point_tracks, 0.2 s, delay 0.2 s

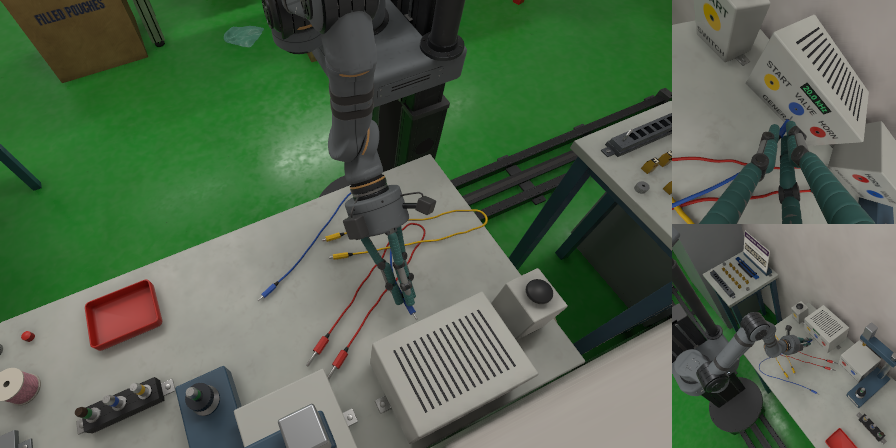R 127 131 777, 33 92 21, 25 14 -96, 14. Base. Camera 815, -4 -52 -86
0: (384.4, 234.8, 0.751)
1: (401.1, 292.3, 0.793)
2: (408.5, 297.8, 0.761)
base: (0.000, 0.000, 0.000)

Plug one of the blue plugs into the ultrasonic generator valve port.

0: (389.9, 240.9, 0.742)
1: (408.0, 299.9, 0.777)
2: (412.7, 303.4, 0.758)
